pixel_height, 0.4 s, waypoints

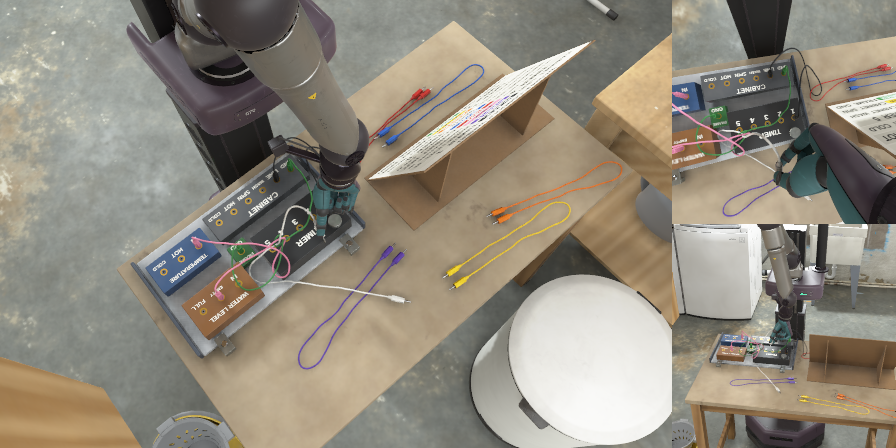R -78 998 409, -20 73 -65, 5 67 74, 1, tips 13 35 125, 16 57 126, 7 45 64, -10 42 57, -22 41 52. Base. Camera 1149, -5 92 38, 100 5 0

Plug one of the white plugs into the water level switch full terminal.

R329230149503530473499t502511497i502489496r499500499l500500500 B499500500
